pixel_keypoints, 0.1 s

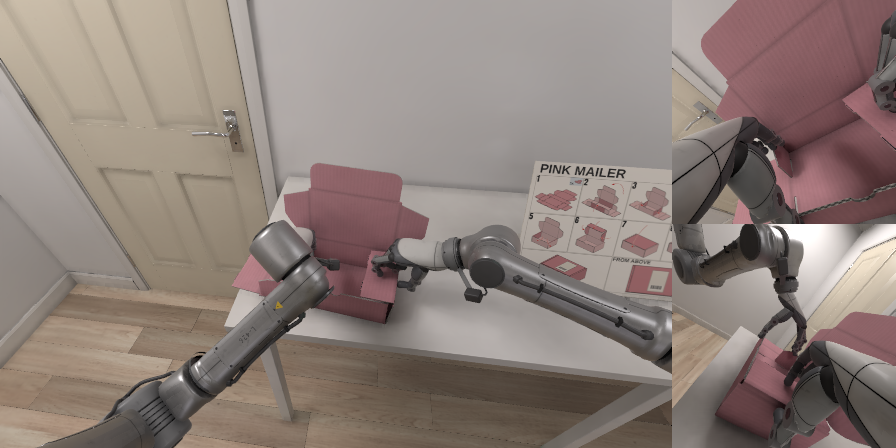R 119 125 708, -33 60 73, -87 -49 2, 20, tips 15 25 122, 17 76 123, 7 47 78, -11 44 70. L -66 99 729, 1 68 74, -5 74 -67, 104, tips 9 6 133, 25 -113 135, 7 -115 134, -11 -116 130. Base. Camera 644, 0 -74 -67

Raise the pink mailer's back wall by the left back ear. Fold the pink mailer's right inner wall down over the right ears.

R579539501559588501545576501t500501499i500499500m500500500r500500500 L466512502467596504473533499t500497500i501498499m500503501r500500500 B500500500
